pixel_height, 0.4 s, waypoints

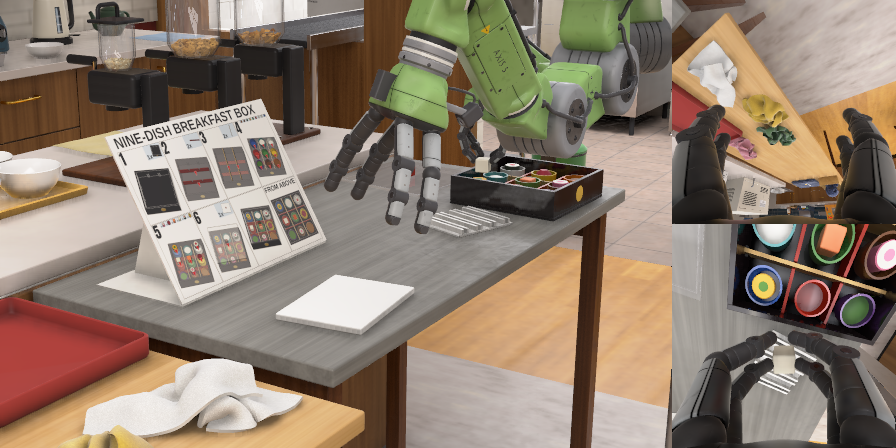R 308 520 2270, -1 100 -1, 94 0 -35, 11, tips 18 -15 144, 18 12 144, -18 20 147, -18 -20 147. L 42 320 1179, -34 93 -16, 43 0 -90, 126, tips 18 74 147, 18 -74 147, -18 -74 147, -18 74 147. Base. Camera 642, 0 28 96, 100 0 0

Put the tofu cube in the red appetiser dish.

R513155108501531499499t500500500i500500500m500491498r500508497 L375199322500502500500 B500500500
